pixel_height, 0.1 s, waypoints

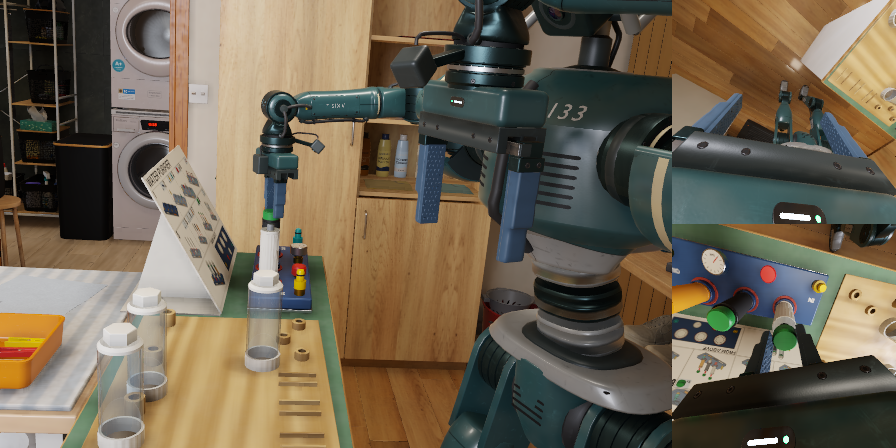R -104 325 1320, 0 100 0, 48 0 -88, 33. L 123 140 558, 0 100 0, -43 0 90, 110. Base. Camera 515, 2 25 97, 100 -7 0

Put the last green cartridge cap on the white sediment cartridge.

R273212184500500500494 L465225375 B500500500
